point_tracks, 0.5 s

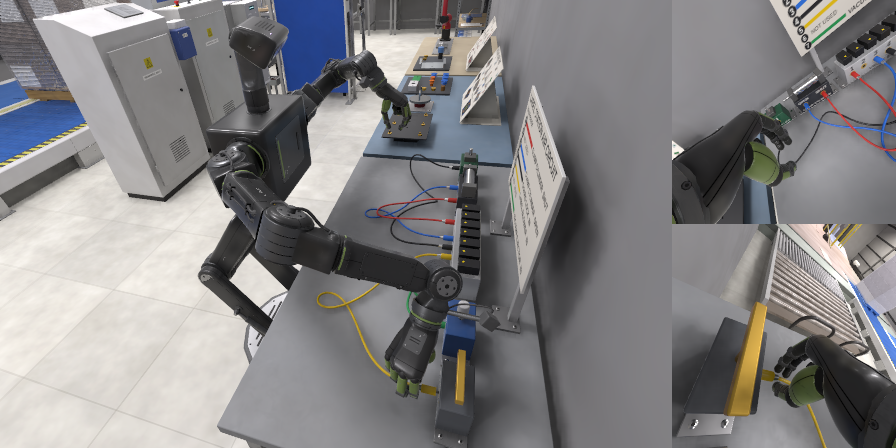R 154 316 707, 7 79 61, -59 53 -61, 12, tips 15 32 124, 24 59 126, 6 59 126, -10 40 66, -21 39 60. L 201 -337 1226, 7 79 61, -97 -9 23, 24, tips 14 -27 124, 24 -67 125, 6 -67 126, -10 -40 66, -21 -40 59. Base. Camera 749, -8 -79 -61
0: (417.3, 348.6, 0.633)
1: (417.0, 377.0, 0.717)
2: (409.4, 390.0, 0.697)
3: (0.015, 0.032, 0.124)
4: (0.024, 0.059, 0.126)
5: (0.006, 0.059, 0.126)
6: (-0.010, 0.040, 0.066)
7: (-0.021, 0.039, 0.060)
10: (395.0, 88.8, 1.153)
11: (387.4, 124.3, 1.231)
12: (400.4, 124.7, 1.221)
13: (0.014, -0.027, 0.124)
14: (0.024, -0.067, 0.125)
15: (0.006, -0.067, 0.126)
16: (-0.010, -0.040, 0.066)
17: (-0.021, -0.040, 0.059)
base: (0.000, 0.000, 0.000)

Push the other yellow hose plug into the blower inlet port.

0: (417.5, 348.6, 0.633)
1: (415.7, 379.3, 0.713)
2: (411.0, 387.4, 0.701)
3: (0.015, 0.034, 0.125)
4: (0.023, 0.053, 0.126)
5: (0.006, 0.048, 0.125)
10: (395.1, 88.8, 1.153)
11: (387.4, 124.3, 1.231)
12: (400.4, 124.7, 1.221)
13: (0.015, -0.027, 0.124)
17: (-0.022, -0.040, 0.059)
